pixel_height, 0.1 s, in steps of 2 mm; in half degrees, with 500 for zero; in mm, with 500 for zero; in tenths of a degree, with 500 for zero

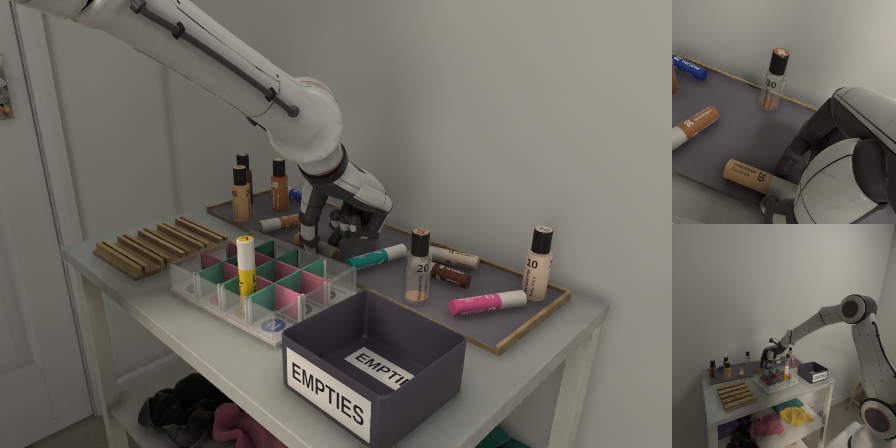R -15 364 809, -23 94 24, 71 -1 70, 13, tips 22 42 176, 22 91 177, 9 61 104, -14 57 92, -30 56 83. Base. Camera 1200, 0 38 92, 100 -1 0

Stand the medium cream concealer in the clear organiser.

R324243415500500500495t500502500i500496500m500500502r500500501l501500501 B500500500
